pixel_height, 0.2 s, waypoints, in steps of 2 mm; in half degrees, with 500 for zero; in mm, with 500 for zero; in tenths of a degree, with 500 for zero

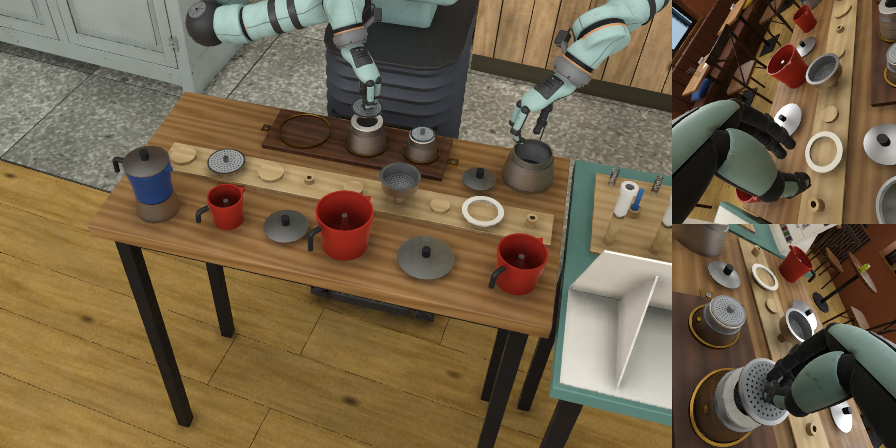R 52 871 1157, 0 100 1, 40 1 -92, 2, tips 13 30 104, 18 46 106, 4 44 105. L 327 816 992, 0 100 0, 88 0 47, 26, tips 12 -20 104, 18 -59 105, 3 -58 106. Base. Camera 1788, -1 73 69, 100 1 0

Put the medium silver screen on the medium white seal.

R366104456499500499498t501506498i500494498m500499499 L527131486500500500501t500501500i500500500m500500500 B500500500
